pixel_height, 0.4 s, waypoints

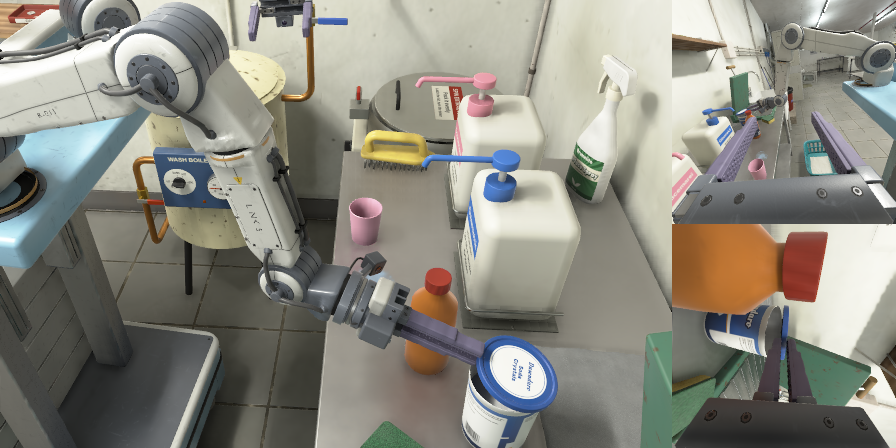R 165 598 462, 92 25 -32, 23 -97 -8, 8. L -97 416 996, 1 7 -100, -100 7 -1, 80. Camera 744, 0 65 76, 100 0 0

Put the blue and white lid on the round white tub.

R466354137500500499497 L278031328
